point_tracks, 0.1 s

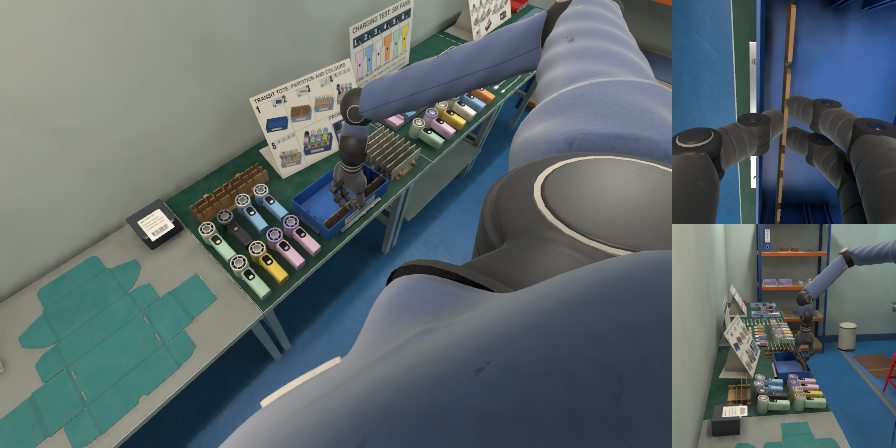R 39 -68 1051, -2 53 85, -71 -60 36, 0, tips 0 -10 176, 15 10 177, -15 10 177. Base. Camera 1719, 0 -55 -83
0: (349.1, 178.5, 0.949)
1: (349.1, 203.9, 1.047)
2: (344.6, 200.4, 1.054)
3: (0.000, -0.010, 0.176)
4: (0.015, 0.010, 0.177)
5: (-0.015, 0.010, 0.177)
base: (0.000, 0.000, 0.000)

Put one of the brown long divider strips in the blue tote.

0: (349.1, 178.5, 0.949)
1: (349.1, 203.9, 1.047)
2: (344.6, 200.3, 1.054)
